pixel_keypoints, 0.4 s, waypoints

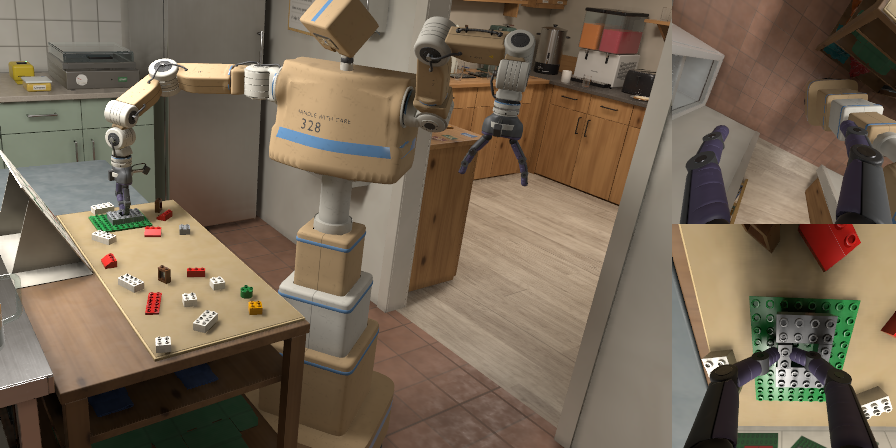R -665 -43 2004, -9 92 38, 55 36 -75, 8, tips 0 -12 144, 0 13 146. L 378 -119 1537, -9 92 39, -93 -22 30, 126, tips 0 75 146, 0 -74 147. Base. Camera 831, 9 -92 -38

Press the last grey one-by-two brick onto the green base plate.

R287424500287477499289480502t500528484i500458470 L664351500 B500500500
